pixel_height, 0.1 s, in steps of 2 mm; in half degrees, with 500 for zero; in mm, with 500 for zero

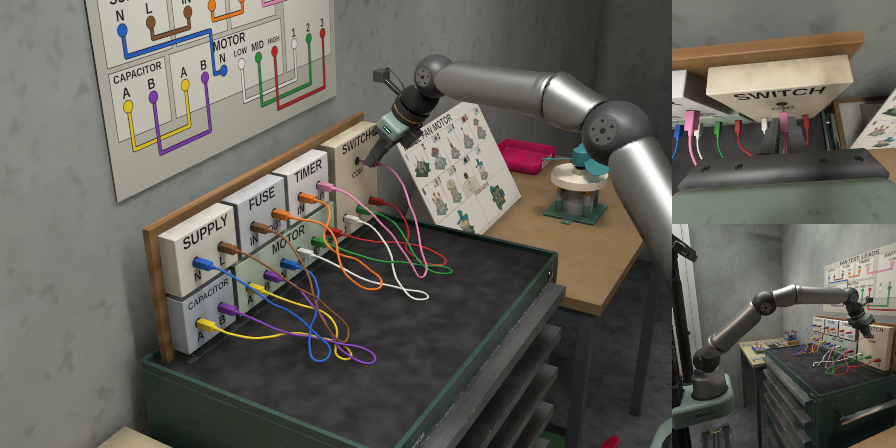R 55 589 1526, -49 81 31, 53 0 85, 12. Camera 1732, -1 43 90, 100 3 0

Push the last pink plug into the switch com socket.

R367156571500500501488
